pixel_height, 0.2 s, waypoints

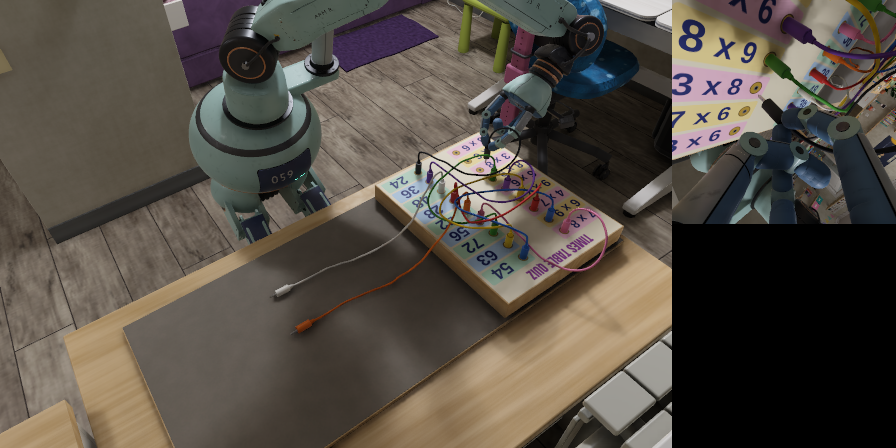R 268 668 845, -62 66 -42, -56 -75 -36, 14, tips 0 28 103, 8 2 144, -8 2 144. Base. Camera 780, -5 72 69, 100 7 0

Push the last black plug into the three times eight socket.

R487144112500500500486t500500499i487499493m513499493 B500500500
